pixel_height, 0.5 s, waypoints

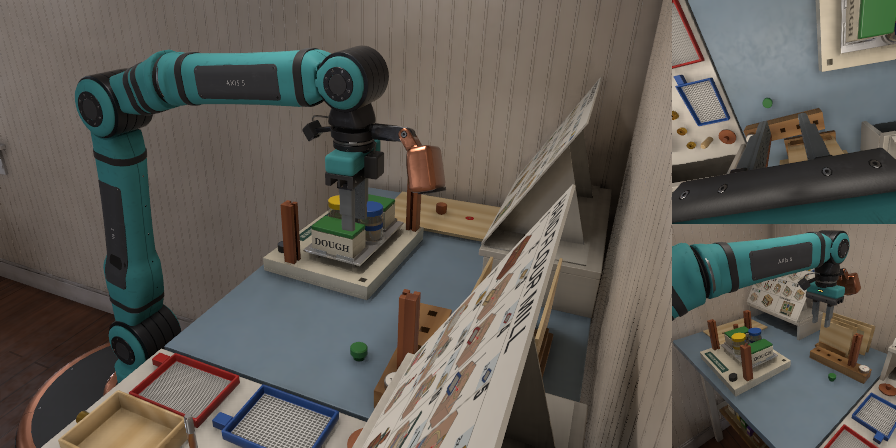R 22 378 806, 0 100 1, 44 -1 90, 38. Base. Camera 616, -1 44 90, 100 2 0

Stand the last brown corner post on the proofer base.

R408261226499496501500
